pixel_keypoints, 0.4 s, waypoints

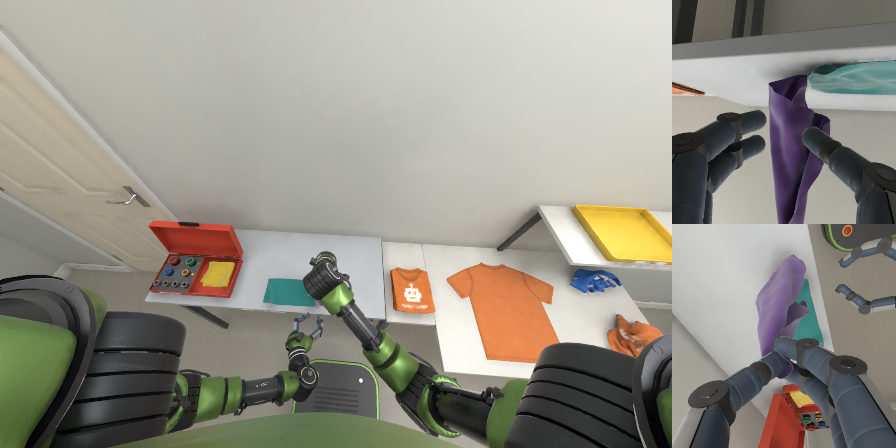R -63 181 790, -23 44 87, -32 81 -49, 0, tips 0 -5 144, 12 1 147, -12 2 147. L -92 377 892, 33 -39 86, -93 -31 22, 30, tips 0 24 145, 12 -23 146, -12 -23 147. Base. Camera 1036, 0 -59 -81

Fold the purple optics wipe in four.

R488561500482571500480579500t500520489i500484491m500482490 L462672509467630508482637508t500502500i500498500m500497500 B500500500
